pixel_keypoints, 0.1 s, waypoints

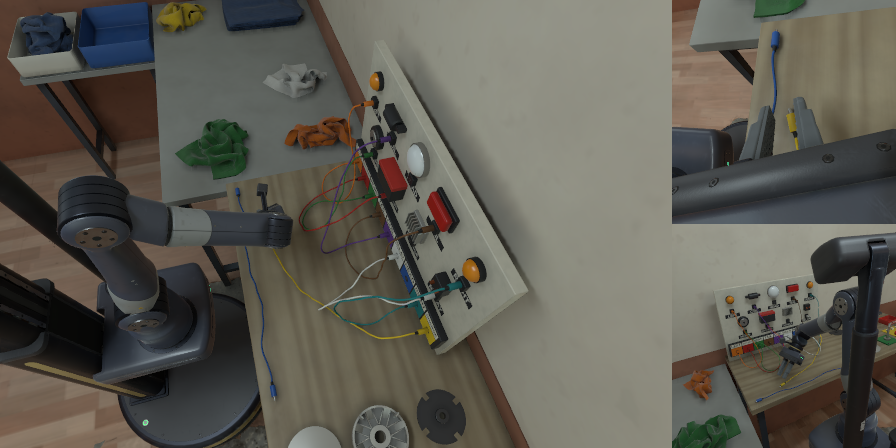R -224 -22 1009, -41 -16 90, 84 -44 31, 23. Base. Camera 925, 4 -52 -86

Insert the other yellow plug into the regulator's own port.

R431510529414504526428494526 B500500500
